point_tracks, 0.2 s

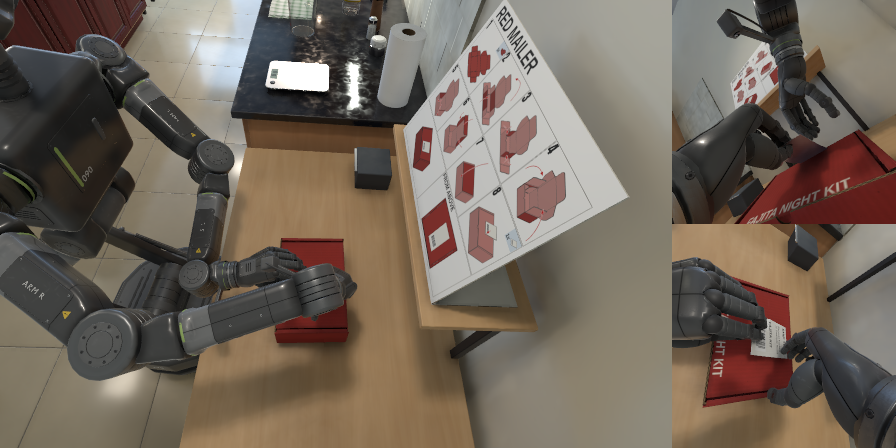R -28 171 744, -16 69 70, 44 -59 68, 60, tips 15 9 124, 21 84 126, 4 84 125, -13 85 122, -27 87 109. L -79 123 769, 83 21 52, -55 50 67, 0, tips 15 -41 123, 20 -51 125, 5 -52 125, -12 -47 121, -27 -50 110. Base. Camera 1647, 7 -56 -82
0: (330.7, 268.4, 0.660)
1: (313.5, 315.3, 0.717)
2: (330.5, 288.2, 0.772)
3: (0.015, 0.009, 0.124)
4: (0.021, 0.084, 0.126)
5: (0.004, 0.084, 0.125)
6: (-0.013, 0.085, 0.122)
7: (-0.027, 0.087, 0.109)
10: (249.3, 269.9, 0.707)
11: (298.1, 279.0, 0.776)
12: (302.3, 275.6, 0.763)
13: (0.015, -0.041, 0.123)
14: (0.020, -0.051, 0.125)
15: (0.005, -0.052, 0.125)
16: (-0.012, -0.047, 0.121)
17: (-0.027, -0.050, 0.110)
base: (0.000, 0.000, 0.000)

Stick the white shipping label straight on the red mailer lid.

0: (327.0, 259.1, 0.697)
1: (310.7, 304.1, 0.755)
2: (327.4, 279.1, 0.809)
6: (-0.012, 0.084, 0.122)
7: (-0.027, 0.086, 0.109)
10: (244.9, 274.3, 0.725)
11: (293.3, 282.7, 0.793)
12: (297.3, 279.4, 0.779)
13: (0.016, -0.052, 0.119)
14: (0.020, -0.043, 0.122)
15: (0.005, -0.049, 0.123)
17: (-0.027, -0.049, 0.110)
